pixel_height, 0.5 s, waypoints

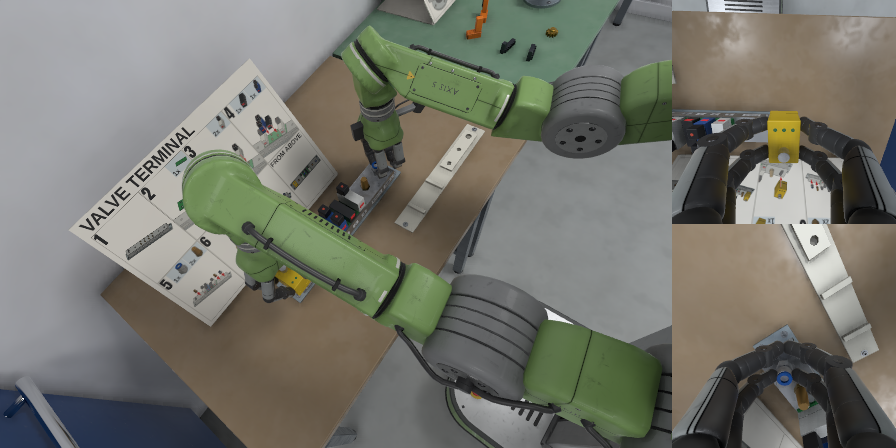R -17 642 493, 0 100 0, 37 0 -93, 0, tips 18 -6 146, 18 7 146, -18 15 147, -18 -15 147. L -182 566 227, 0 100 0, -61 0 -79, 28, tips 19 21 146, 18 -22 145, -18 -22 146, -18 22 146. Base. Camera 699, -16 86 48, 98 18 0

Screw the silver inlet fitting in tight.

R381169056500640500500t500502499i500497498m500494497r500506498 L289273133500500500485t500478491i499533485m499534483r499466483 B500500500
